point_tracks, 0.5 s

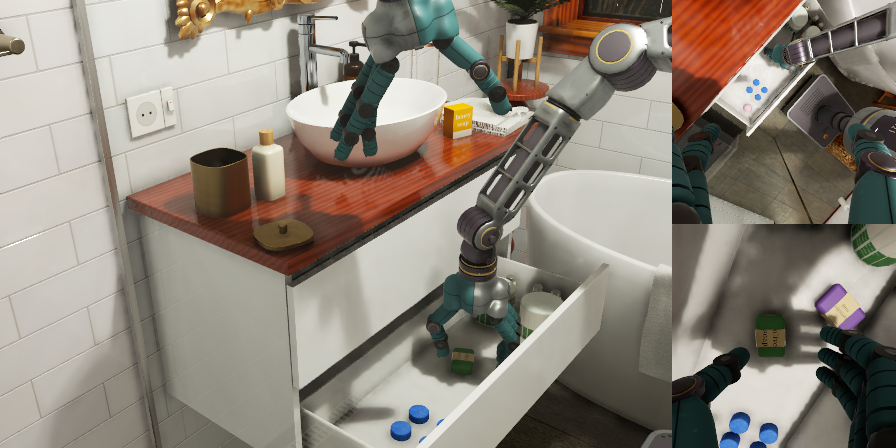R 329 304 1732, 6 85 52, 97 7 -22, 110, tips 0 -71 232, 37 68 234, 0 68 234, -37 68 234. L 168 -175 1244, 29 79 53, 95 -29 -8, 202, tips 0 119 232, 37 -165 206, 0 -117 235, -37 -165 206. Camera 1104, -3 -90 -44
0: (474.2, 310.6, 1.669)
1: (444.7, 346.9, 1.746)
2: (499.8, 353.0, 1.717)
3: (0.000, -0.071, 0.232)
4: (0.037, 0.068, 0.234)
5: (0.000, 0.068, 0.234)
6: (-0.037, 0.068, 0.234)
10: (416.4, 57.3, 1.179)
11: (494.7, 101.4, 1.235)
12: (370.7, 140.6, 1.252)
13: (0.000, 0.119, 0.232)
14: (0.037, -0.165, 0.206)
15: (0.000, -0.117, 0.235)
16: (-0.037, -0.165, 0.206)

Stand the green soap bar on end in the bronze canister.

0: (473.4, 314.3, 1.677)
1: (444.0, 350.2, 1.755)
2: (498.7, 356.4, 1.726)
5: (0.000, 0.068, 0.235)
6: (-0.037, 0.068, 0.235)
10: (416.4, 57.3, 1.179)
11: (494.8, 101.4, 1.235)
12: (370.8, 140.6, 1.252)
13: (0.000, 0.120, 0.232)
14: (0.037, -0.164, 0.206)
15: (0.000, -0.117, 0.234)
16: (-0.037, -0.164, 0.206)
